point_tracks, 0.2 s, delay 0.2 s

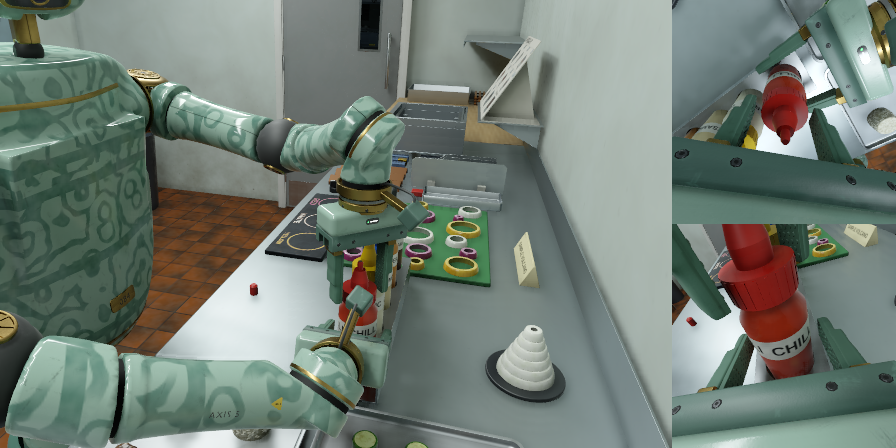R 31 156 707, 23 -7 97, 97 13 -22, 72. L 32 86 677, -3 92 39, -89 16 -43, 60. Base. Camera 1387, 2 -92 -39
0: (337.1, 361.3, 0.591)
1: (325.4, 326.6, 0.717)
2: (388.6, 338.1, 0.697)
10: (362.3, 203.8, 0.630)
11: (332.0, 292.7, 0.659)
12: (383.2, 280.2, 0.694)
base: (0.000, 0.000, 0.000)

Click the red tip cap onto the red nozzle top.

0: (327.5, 376.1, 0.545)
1: (316.5, 336.1, 0.671)
2: (383.9, 348.7, 0.651)
10: (360.8, 145.8, 0.608)
11: (330.1, 241.2, 0.635)
12: (381.8, 229.9, 0.673)
